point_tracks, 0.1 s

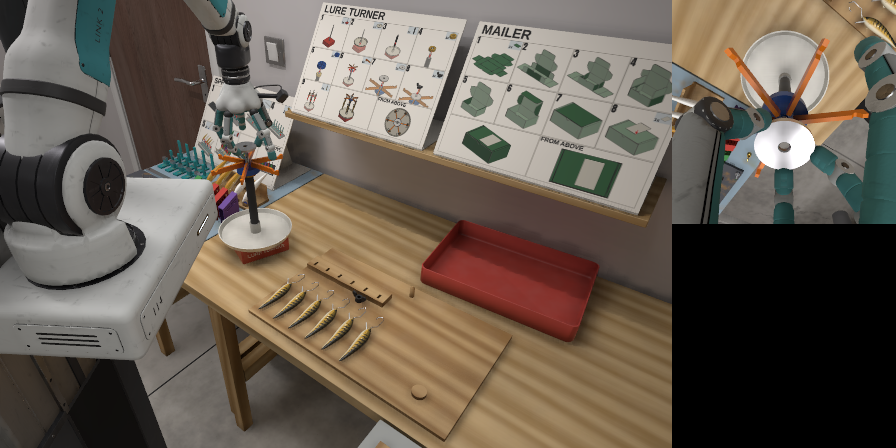R -214 -187 1081, 1 83 56, -86 29 -42, 47, tips 0 -31 146, 89 -29 145, 19 27 146, -19 26 146, -100 -32 140. Base. Camera 1561, -1 -83 -56
0: (237.6, 93.1, 1.014)
1: (257.5, 140.3, 1.095)
2: (230.5, 146.6, 1.067)
3: (0.000, -0.031, 0.146)
4: (0.089, -0.029, 0.145)
5: (0.019, 0.027, 0.146)
6: (-0.019, 0.026, 0.146)
7: (-0.100, -0.032, 0.140)
base: (0.000, 0.000, 0.000)

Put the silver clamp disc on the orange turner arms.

0: (237.8, 94.1, 1.015)
1: (254.8, 141.9, 1.093)
2: (233.7, 146.9, 1.071)
3: (0.000, -0.021, 0.142)
5: (0.014, 0.019, 0.143)
6: (-0.013, 0.018, 0.143)
7: (-0.100, -0.032, 0.141)
